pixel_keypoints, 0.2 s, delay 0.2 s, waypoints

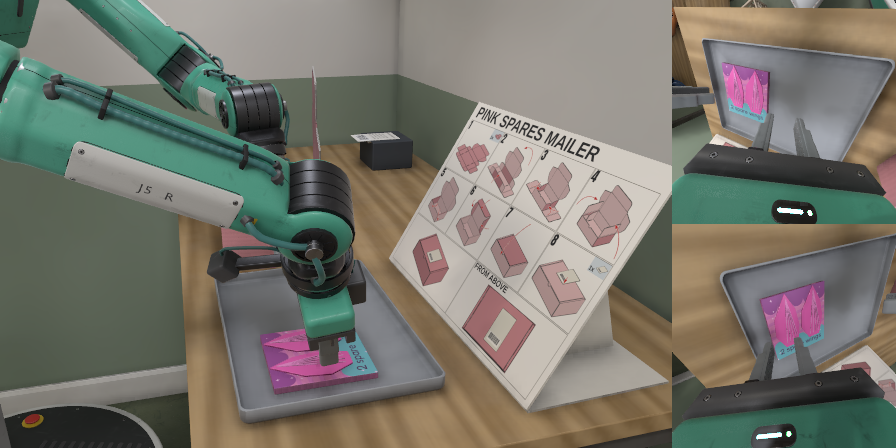R -13 132 684, 4 69 73, -23 -70 67, 30. L -74 44 846, 21 98 0, -16 3 99, 31. Base. Camera 436, 0 -93 -36

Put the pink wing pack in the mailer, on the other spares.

R482572501493700500483645501 L445470425463602425470605421 B500500499
